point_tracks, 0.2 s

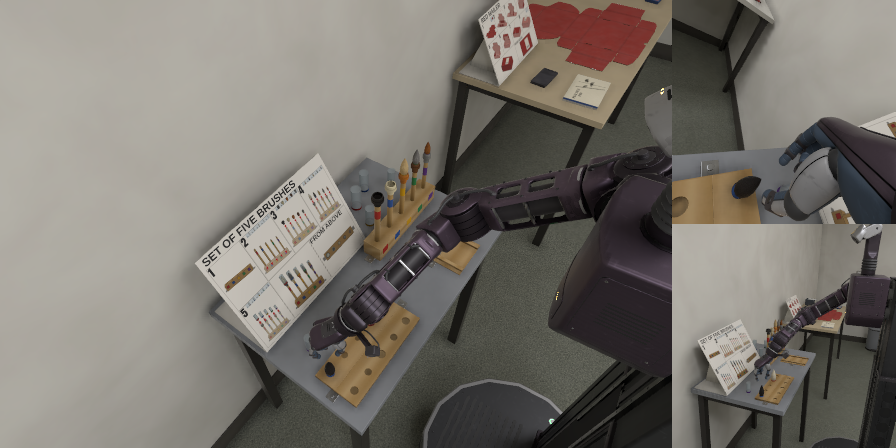R -18 285 1000, 7 63 78, -99 13 -2, 19, tips 13 18 104, 12 61 106, 5 37 62, -8 33 56, -18 33 50. Base. Camera 1058, -7 -63 -77
0: (321.9, 328.6, 0.907)
1: (335.6, 351.9, 1.001)
2: (318.1, 354.4, 1.000)
3: (0.013, 0.018, 0.104)
4: (0.012, 0.061, 0.106)
5: (0.005, 0.037, 0.062)
6: (-0.008, 0.033, 0.056)
7: (-0.018, 0.033, 0.050)
base: (0.000, 0.000, 0.000)

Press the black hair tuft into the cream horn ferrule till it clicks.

0: (321.2, 331.8, 0.910)
1: (335.0, 354.7, 1.003)
2: (317.6, 357.4, 1.002)
3: (0.013, 0.017, 0.104)
4: (0.012, 0.061, 0.105)
5: (0.005, 0.037, 0.063)
6: (-0.008, 0.033, 0.055)
